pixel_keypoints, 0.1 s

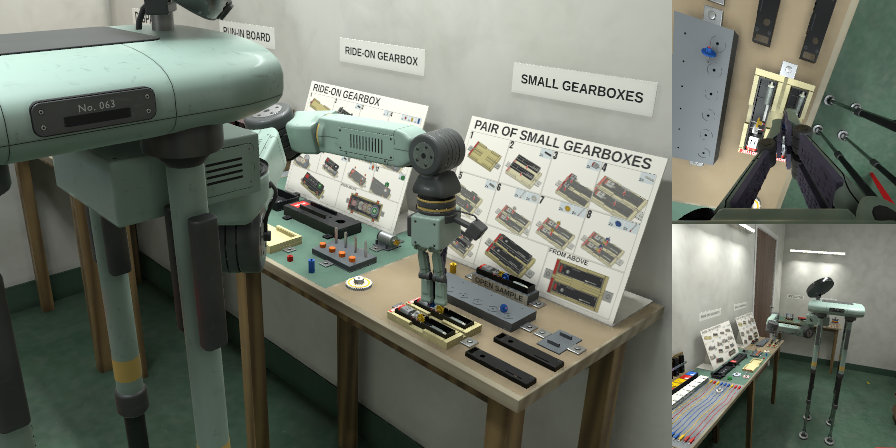R 170 118 1196, 4 95 31, -56 28 -78, 1. Base. Camera 628, -1 -93 -37

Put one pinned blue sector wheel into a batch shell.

R596517496595613496588618501 B500500500
